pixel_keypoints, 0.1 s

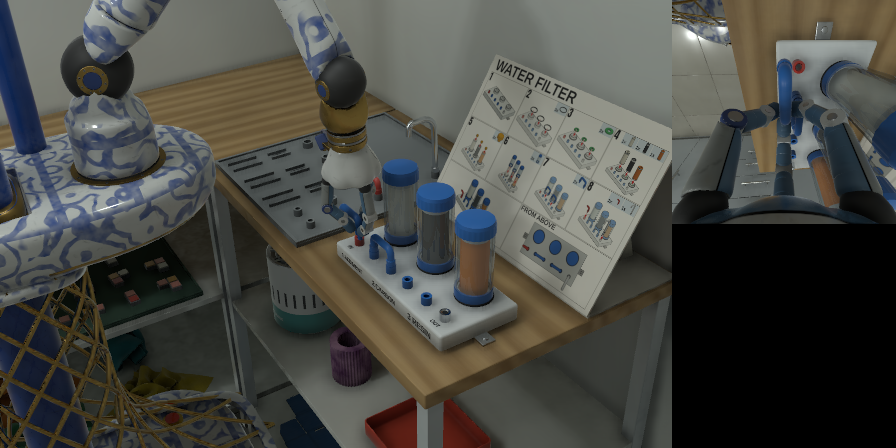R 35 1 1307, 11 82 57, 99 -9 -7, 8, tips 0 -10 146, 11 6 146, -11 6 146. Base. Camera 782, -6 -85 -52

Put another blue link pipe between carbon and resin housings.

R530419462531518463544516464t500507497i488495493m512494493
